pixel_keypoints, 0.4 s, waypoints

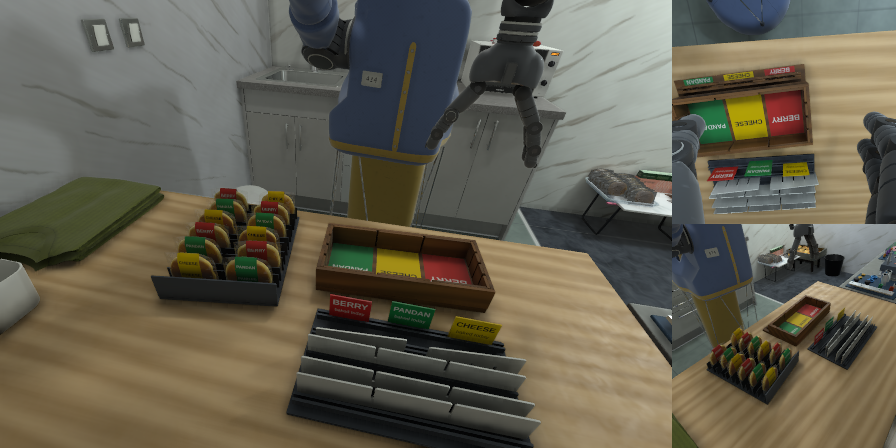R 283 -150 606, -5 82 57, 95 22 -23, 152, tips 0 -92 177, 15 90 178, -15 90 178. Base. Camera 503, 5 -82 -57

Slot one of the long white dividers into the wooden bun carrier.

R661305523599387528683413514t500512500i500488500m500488500 B500500500
